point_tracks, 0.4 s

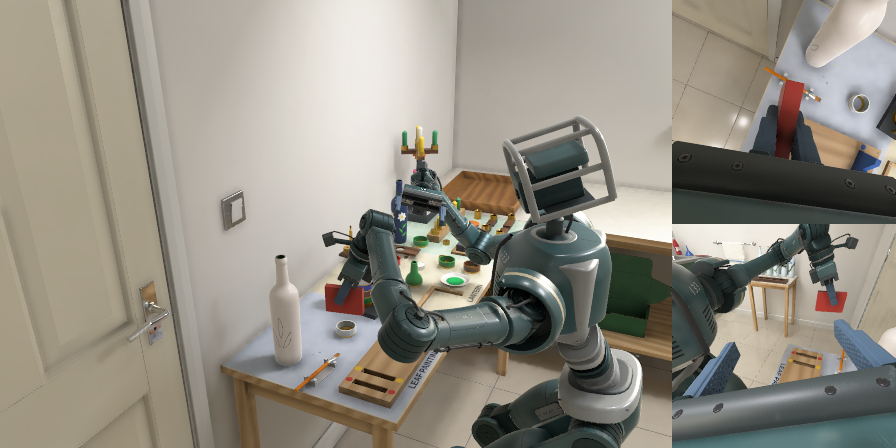R 225 -21 1638, -17 53 -83, -97 -23 5, 110. L 12 169 1410, -37 80 48, 30 -39 87, 15. Base. Camera 1708, -4 -92 -38
0: (420.8, 193.4, 1.738)
1: (442.0, 220.6, 1.635)
2: (394.9, 209.5, 1.641)
10: (360.2, 256.0, 1.352)
11: (342.4, 291.9, 1.426)
12: (338.0, 299.5, 1.395)
base: (0.000, 0.000, 0.000)

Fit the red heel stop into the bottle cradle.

0: (421.1, 193.3, 1.738)
1: (442.2, 220.6, 1.635)
2: (395.2, 209.3, 1.642)
10: (360.5, 255.7, 1.353)
11: (341.7, 293.3, 1.419)
12: (339.2, 297.6, 1.402)
base: (-0.007, 0.022, 0.153)
